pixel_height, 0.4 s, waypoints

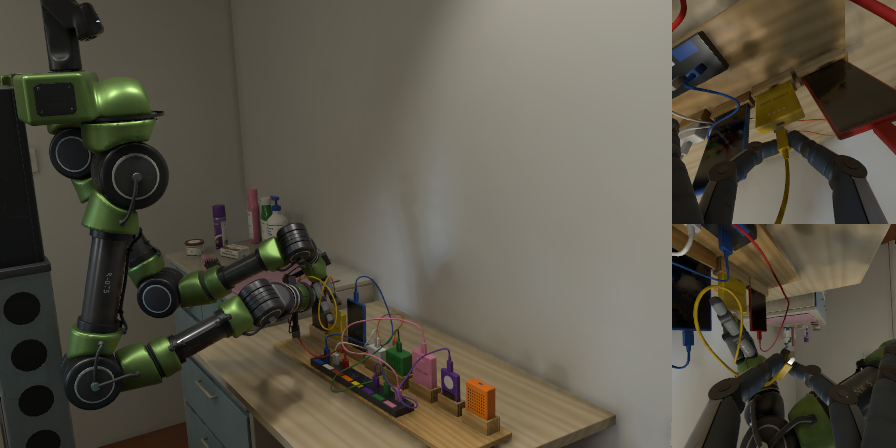R -127 540 1594, -11 32 94, -99 5 -13, 47, tips 0 -8 146, 12 102 130, -12 11 146. L -37 603 1743, 38 90 22, -9 -20 98, 51, tips 0 12 144, 12 -103 128, -12 -9 143. Base. Camera 748, -1 23 97, 100 5 0

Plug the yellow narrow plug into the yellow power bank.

R292297209500500500485t500505498i500501498m500492497 L333303136501494499485t500478488i500500500m500524486
